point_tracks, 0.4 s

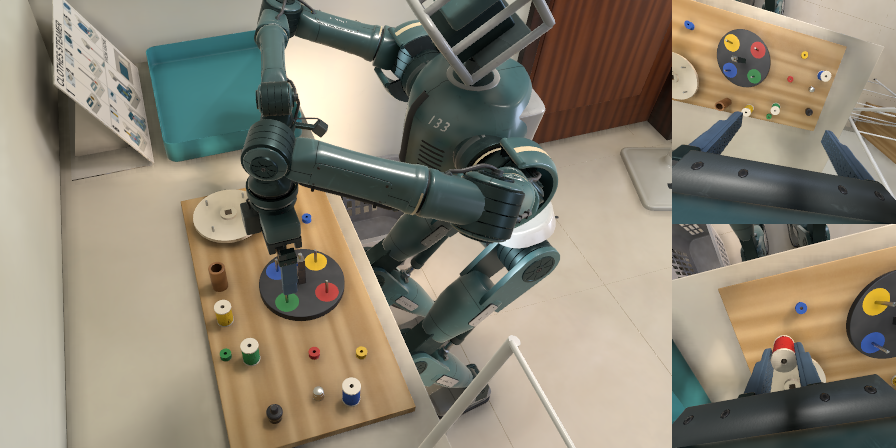R -114 -93 1350, 0 68 74, 32 70 -64, 29. L -85 48 963, 0 68 74, 31 70 -64, 110. Base. Camera 1045, 0 -68 -74
0: (277.1, 134.4, 1.262)
1: (277.8, 171.3, 1.366)
2: (283.8, 186.5, 1.335)
10: (272.5, 198.7, 0.875)
11: (289.6, 288.2, 0.921)
12: (267.8, 224.7, 1.005)
base: (0.000, 0.000, 0.000)

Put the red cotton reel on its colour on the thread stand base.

0: (292.7, 150.1, 1.187)
1: (292.6, 189.3, 1.288)
2: (298.5, 203.7, 1.260)
10: (272.5, 198.5, 0.875)
11: (289.6, 288.0, 0.921)
12: (267.8, 224.5, 1.005)
